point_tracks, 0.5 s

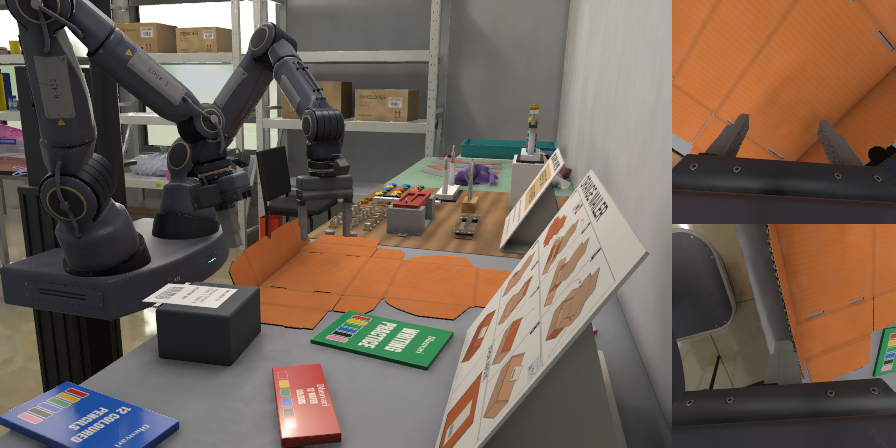R -191 32 1078, 25 96 14, 88 -16 -45, 0. L -22 18 1207, 2 98 18, -94 7 -33, 83. Base. Camera 1195, 1 -97 -24
0: (215.9, 178.1, 1.061)
1: (229.6, 240.5, 1.083)
2: (238.0, 238.9, 1.074)
10: (323.3, 174.8, 1.186)
11: (301.1, 233.6, 1.191)
12: (347.2, 229.7, 1.224)
base: (0.000, 0.000, 0.000)

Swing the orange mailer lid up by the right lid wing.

0: (229.6, 165.6, 0.978)
1: (231.5, 232.9, 1.011)
2: (238.6, 234.5, 0.998)
10: (295.5, 153.3, 1.194)
11: (285.8, 211.3, 1.205)
12: (312.1, 209.8, 1.206)
